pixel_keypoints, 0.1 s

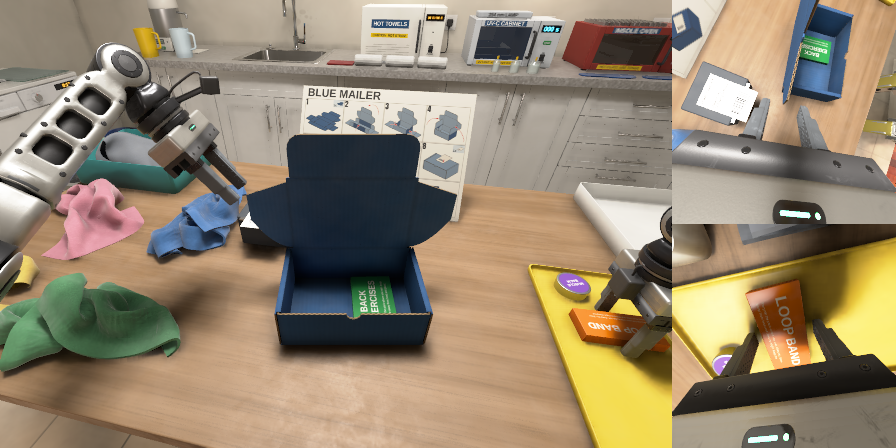R 464 169 532, 0 80 60, -16 59 -79, 77. L -167 -58 527, 57 66 49, 0 60 -80, 39. Base. Camera 1270, 0 -80 -59

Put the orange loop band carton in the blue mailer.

R822573499765618496794687503 L338358500 B500500500
